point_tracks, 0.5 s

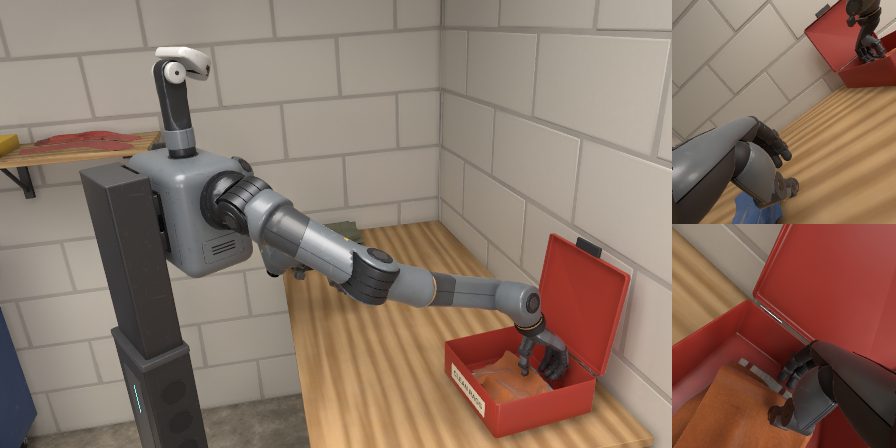R 465 338 1216, -10 94 33, 96 1 27, 35, tips 17 21 123, 26 72 124, 6 72 125, -15 72 121. L 44 182 1534, 47 78 41, -85 52 -1, 25, tips 17 -26 123, 25 -67 124, 6 -67 124, -14 -67 121. Base. Camera 844, -6 -93 -37
0: (546.7, 323.0, 1.177)
1: (524.3, 369.0, 1.209)
2: (544.5, 367.5, 1.224)
3: (0.017, 0.021, 0.123)
4: (0.026, 0.072, 0.124)
5: (0.006, 0.072, 0.125)
6: (-0.015, 0.072, 0.121)
10: (330.5, 254.0, 1.485)
11: (343.4, 289.0, 1.533)
12: (356.4, 281.0, 1.534)
13: (0.017, -0.026, 0.123)
14: (0.025, -0.067, 0.124)
15: (0.006, -0.067, 0.124)
16: (-0.014, -0.067, 0.121)
base: (0.000, 0.000, 0.000)

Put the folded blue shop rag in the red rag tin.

0: (545.1, 311.6, 1.165)
1: (525.7, 358.7, 1.200)
2: (546.4, 355.9, 1.213)
3: (0.017, 0.021, 0.124)
4: (0.026, 0.073, 0.125)
5: (0.006, 0.073, 0.125)
10: (330.6, 253.9, 1.485)
11: (343.4, 288.9, 1.534)
12: (356.5, 280.9, 1.534)
13: (0.017, -0.026, 0.124)
14: (0.025, -0.068, 0.125)
16: (-0.015, -0.067, 0.121)
